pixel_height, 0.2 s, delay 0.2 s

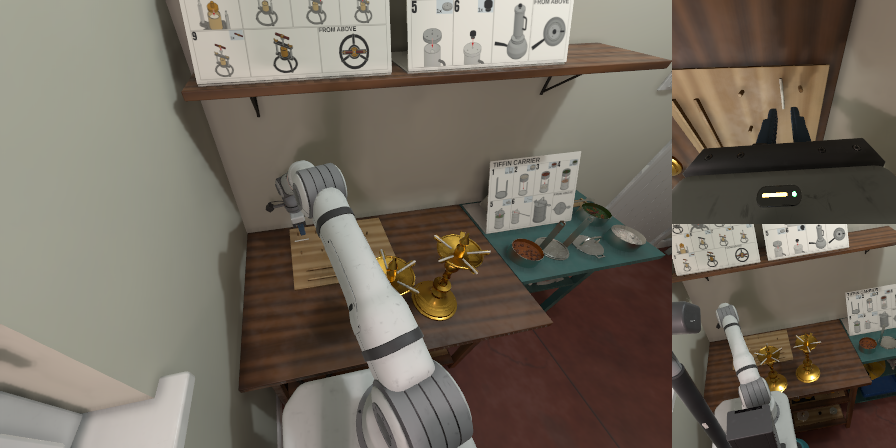R -134 753 720, 12 99 2, -24 1 97, 19. Base. Camera 823, 0 71 71, 100 0 0

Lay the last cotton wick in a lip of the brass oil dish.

R302232053500500500500
